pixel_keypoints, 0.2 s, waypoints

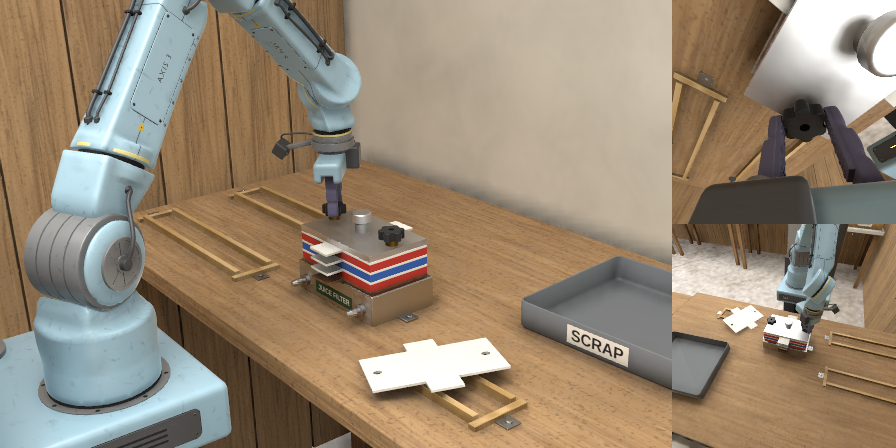R 1 -39 1532, 6 93 35, -14 36 -92, 35. Base. Camera 634, -5 -94 -35

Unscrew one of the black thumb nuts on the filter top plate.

R488359499491461489495467510
